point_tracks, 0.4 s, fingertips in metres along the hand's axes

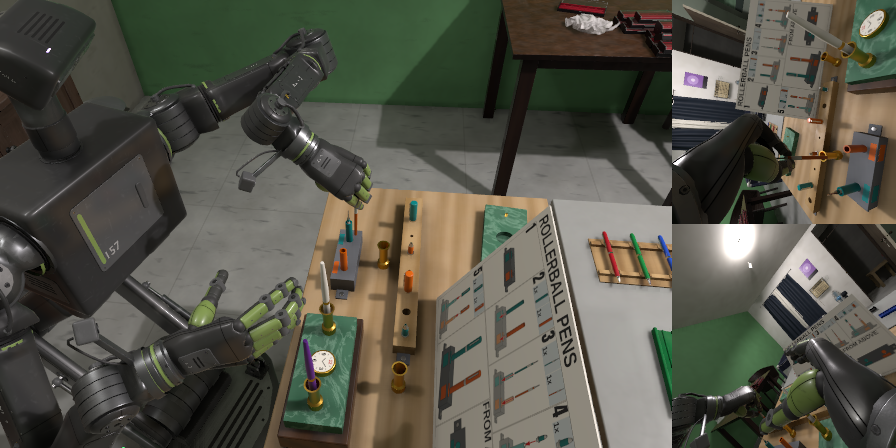R -108 78 665, 41 -65 64, 87 7 -48, 96, tips 15 -12 123, 21 106 124, 4 106 125, -13 107 122, -28 104 102. L 37 -39 905, 43 36 83, -70 -44 55, 0, tips 15 -37 125, 17 -53 126, 6 -43 70, -10 -40 62, -21 -39 57. Camera 801, -5 -72 -69
0: (201.7, 355.9, 0.588)
1: (220.8, 276.4, 0.693)
2: (290.1, 287.7, 0.636)
3 thumb: (0.015, -0.012, 0.123)
4 index: (0.021, 0.106, 0.124)
5 middle: (0.004, 0.106, 0.125)
6 ring: (-0.013, 0.107, 0.122)
7 little: (-0.028, 0.104, 0.102)
10: (326.0, 171.9, 0.805)
11: (351.3, 199.0, 0.910)
12: (359.4, 203.6, 0.899)
13 thumb: (0.015, -0.037, 0.125)
14 index: (0.017, -0.053, 0.126)
15 middle: (0.006, -0.043, 0.070)
16 ring: (-0.010, -0.040, 0.062)
17 little: (-0.021, -0.039, 0.057)

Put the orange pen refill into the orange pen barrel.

0: (201.2, 356.4, 0.587)
1: (220.4, 276.8, 0.692)
2: (289.7, 288.1, 0.636)
10: (309.9, 182.8, 0.792)
11: (335.0, 208.1, 0.900)
12: (343.7, 212.3, 0.889)
13 thumb: (0.016, -0.043, 0.123)
14 index: (0.018, -0.048, 0.125)
16 ring: (-0.010, -0.040, 0.063)
